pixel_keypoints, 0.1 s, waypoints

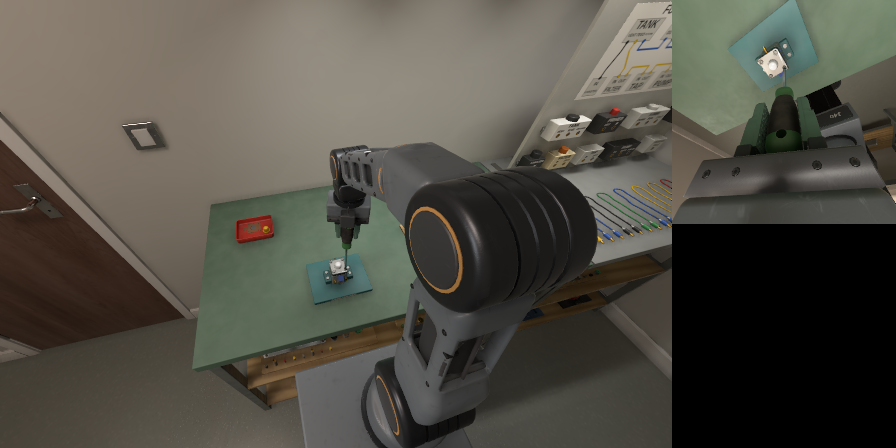R 29 14 638, 0 69 72, 100 6 -6, 31. Base. Head -15 47. Camera 714, 0 -68 -73

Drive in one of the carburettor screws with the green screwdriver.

R514455501506502517519517487 B500500500 E502499
